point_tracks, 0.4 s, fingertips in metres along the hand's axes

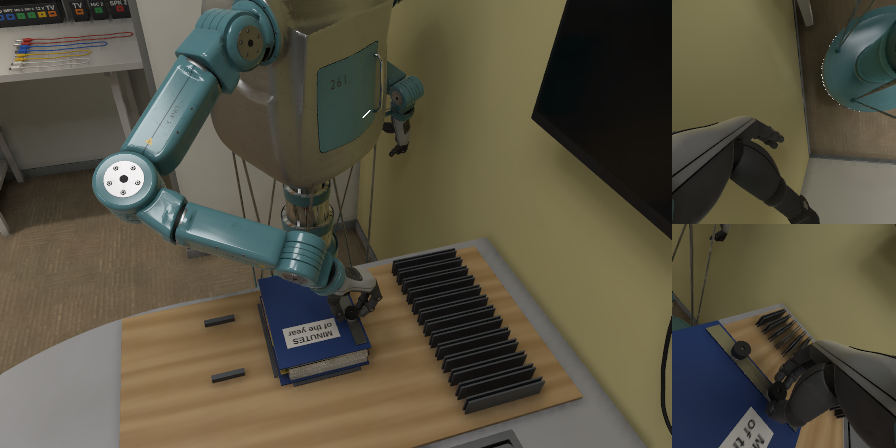R 29 164 956, -3 76 65, 90 -26 34, 27, tips 15 25 124, 24 67 125, 7 67 125. L 136 -255 1522, -54 3 84, -63 -67 -39, 96, tips 15 12 123, 21 -106 124, 4 -106 125. Base. Camera 1592, 2 -75 -66
0: (353.8, 265.4, 0.878)
1: (339.1, 314.3, 0.948)
2: (361.5, 306.3, 0.964)
3 thumb: (0.015, 0.025, 0.124)
4 index: (0.024, 0.067, 0.125)
5 middle: (0.007, 0.067, 0.125)
10: (407.2, 130.1, 1.421)
11: (368.8, 123.1, 1.499)
12: (392.1, 151.6, 1.544)
13 thumb: (0.015, 0.012, 0.123)
14 index: (0.021, -0.106, 0.124)
15 middle: (0.004, -0.106, 0.125)
base: (0.000, 0.000, 0.000)

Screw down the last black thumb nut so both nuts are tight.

0: (354.1, 265.1, 0.877)
1: (349.0, 319.5, 0.939)
2: (353.7, 300.3, 0.973)
3 thumb: (0.014, 0.025, 0.124)
4 index: (0.024, 0.068, 0.125)
5 middle: (0.007, 0.067, 0.124)
10: (407.1, 130.0, 1.421)
11: (368.7, 123.1, 1.500)
12: (392.1, 151.6, 1.544)
